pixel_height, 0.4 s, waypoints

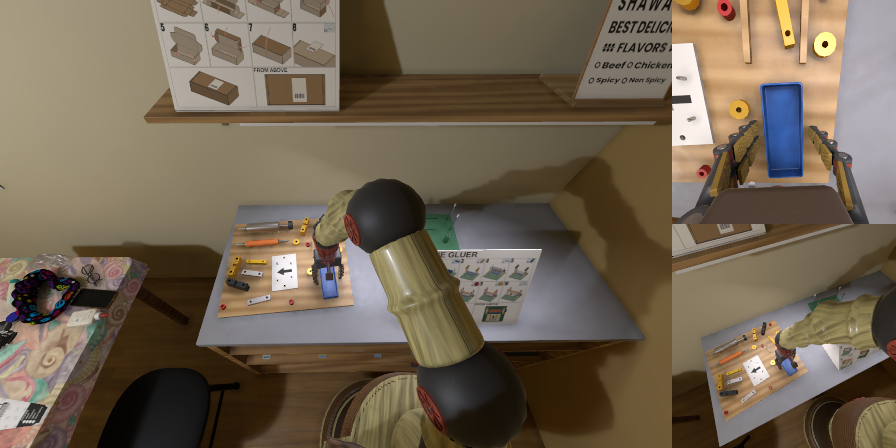R -27 895 434, 0 100 0, 99 0 14, 78. Base. Camera 932, 0 79 61, 100 0 0

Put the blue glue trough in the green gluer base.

R327276037500500500478 B500500500
